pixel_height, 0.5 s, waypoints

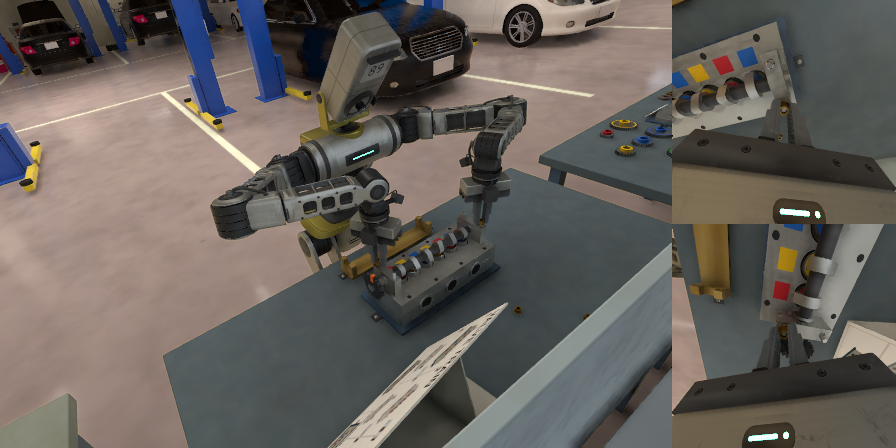R 24 599 681, 0 100 0, 85 0 -53, 12. L 308 598 800, 0 100 0, 100 0 8, 12. Base. Camera 758, -8 57 82, 99 14 0

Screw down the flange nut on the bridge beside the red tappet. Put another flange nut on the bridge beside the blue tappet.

R378259156500589500488 L480218158500524499488
